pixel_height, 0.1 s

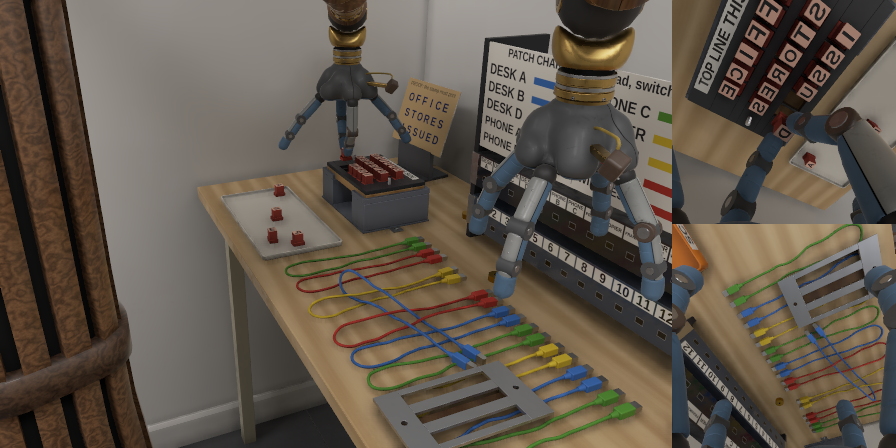R 259 333 648, 0 100 0, -69 0 73, 195, tips 0 -110 179, 109 0 179, 0 109 179, -109 0 179. L 22 414 1310, -1 100 -1, 20 -1 -98, 13, tips 0 17 179, 137 0 165, 1 -15 179, -137 0 164. Camera 550, 0 42 91, 100 0 0

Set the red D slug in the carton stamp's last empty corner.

R556250216500500500500t500500500m500500500 L345149128501499499487t500497499i500500500m500504498r500500500
